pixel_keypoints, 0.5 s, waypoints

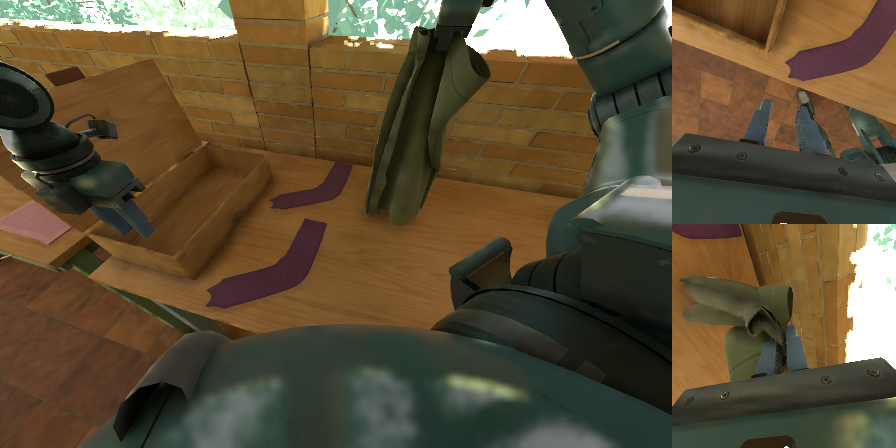R 193 -330 398, 20 -3 98, 18 -98 -7, 8. L -344 7 382, 0 67 74, 99 10 -9, 32. Base. Head -30 48. Camera 561, 0 -67 -74

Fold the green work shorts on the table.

R637115470607220479610200479 L231406474 B500500500
